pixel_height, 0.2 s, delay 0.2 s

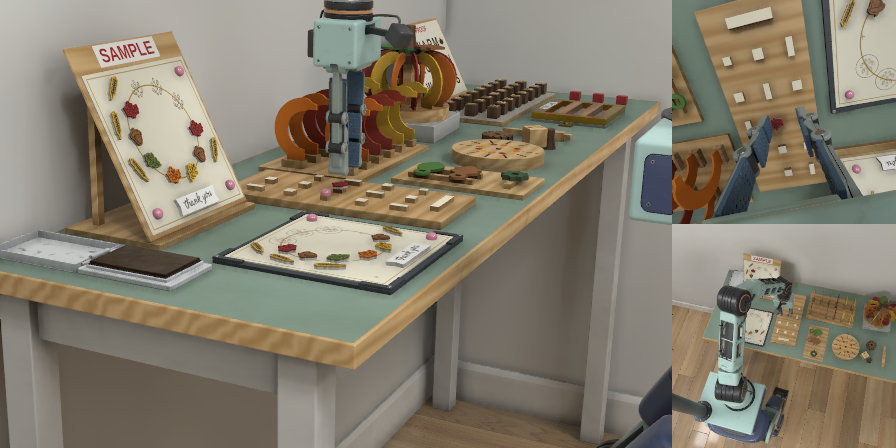R 18 331 1452, 0 100 1, -38 1 -93, 37. Base. Camera 401, 0 28 96, 100 -2 0

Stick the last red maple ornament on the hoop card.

R339158059499490500500 B500500500
